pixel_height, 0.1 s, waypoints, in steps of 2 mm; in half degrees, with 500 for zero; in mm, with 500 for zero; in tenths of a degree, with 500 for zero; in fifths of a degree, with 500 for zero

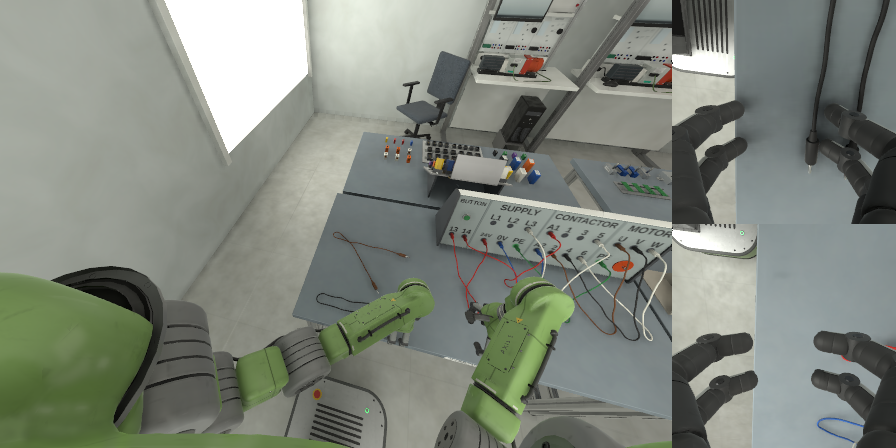R 409 696 168, 0 100 0, 12 0 99, 46, tips 19 -31 131, 18 31 131, -18 31 131, -18 -31 131. L 199 804 221, 0 100 1, 14 0 99, 68, tips 18 42 144, 18 -42 144, -18 -42 144, -18 42 144. Base. Head 14 50. Camera 1669, 0 77 64, 100 0 0

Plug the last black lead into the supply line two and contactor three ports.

R478334486500501500499t500501501i500499500m500499500r500500500 L394325429499500500483t500491489i500511487m500512487r500489487 B500501500
